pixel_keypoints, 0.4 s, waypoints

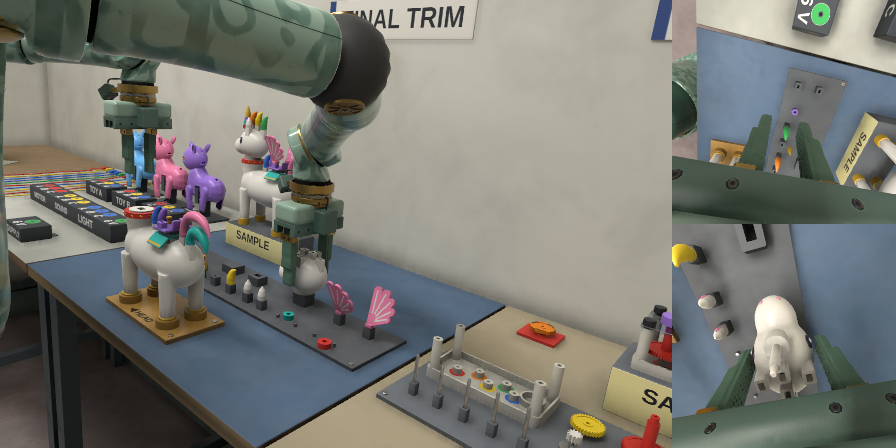R -49 80 838, -8 96 26, 68 -14 73, 65. L -374 -109 976, -8 96 26, 67 -14 73, 28. Base. Camera 355, 8 -96 -25

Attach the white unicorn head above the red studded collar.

R474460498454572506483561490 L303317500 B500500500
